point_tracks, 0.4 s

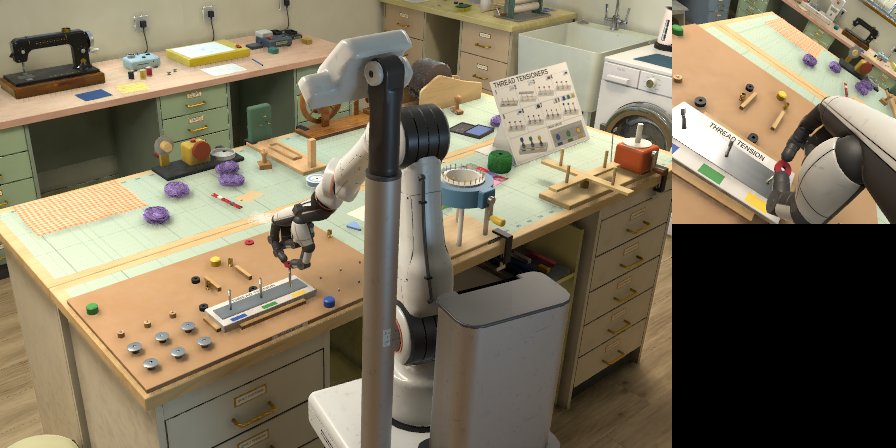R -113 100 1907, -9 92 37, -68 -33 66, 7, tips 24 46 155, 25 85 157, 9 64 89, -15 60 80, -31 60 72. Base. Camera 1042, 0 -89 -45
0: (291.5, 218.4, 1.863)
1: (291.9, 266.3, 1.898)
2: (284.7, 262.2, 1.916)
3: (0.024, 0.046, 0.155)
4: (0.025, 0.085, 0.157)
5: (0.009, 0.064, 0.089)
6: (-0.015, 0.060, 0.080)
7: (-0.031, 0.060, 0.072)
base: (0.000, 0.000, 0.000)

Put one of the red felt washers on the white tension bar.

0: (291.9, 223.2, 1.867)
1: (291.3, 270.3, 1.905)
2: (286.0, 267.3, 1.919)
3: (0.026, 0.058, 0.150)
4: (0.027, 0.074, 0.152)
7: (-0.030, 0.059, 0.072)
